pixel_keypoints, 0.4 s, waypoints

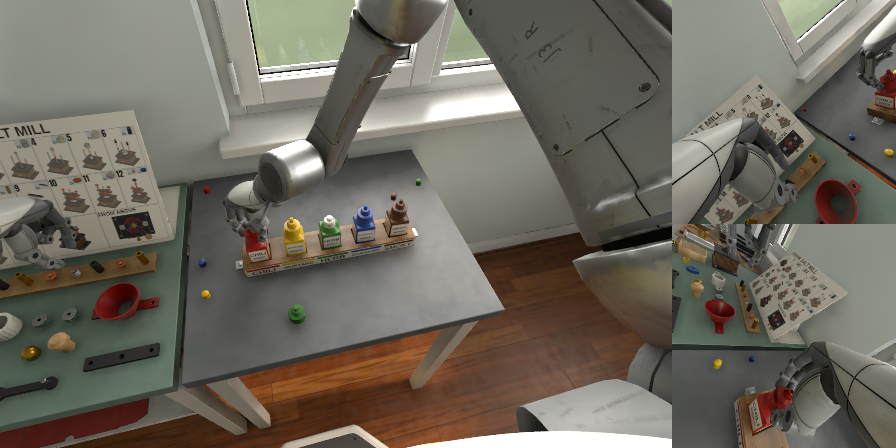R -172 18 681, -1 64 77, -85 -41 33, 26, tips 15 29 134, 26 71 135, 7 72 134, -11 46 60. L -462 47 558, 0 63 78, 2 78 -63, 13, tips 15 -30 134, 17 -71 135, 7 -47 81, -11 -44 72. Base. Head -13 51. Camera 657, 0 -63 -78

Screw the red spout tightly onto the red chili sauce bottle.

R405449504418518502416501507t500521494i498491498m500490497r500499501 L175468500224553497234525503t500500500i500500500m500500500r500500500 B500500500
